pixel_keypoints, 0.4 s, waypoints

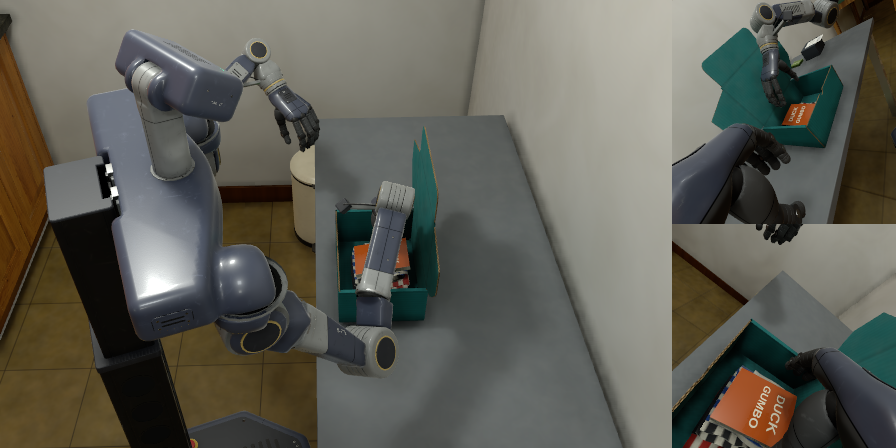R 100 25 1567, 0 72 69, -2 -69 72, 96, tips 15 -13 123, 21 107 123, 4 109 124, -12 108 121, -28 106 101. L -101 -206 1727, 15 81 57, -69 -32 65, 47, tips 15 -16 125, 21 -77 126, 4 -78 125, -13 -78 122, -28 -80 109. Base. Camera 2044, 0 -72 -69

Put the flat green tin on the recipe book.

R543467468542555469540500470t500502502i500496502m500495501r500497501l500497502 L450313500452373499467381501t499500500i500500500m500500500r500500500l500500500 B500500500
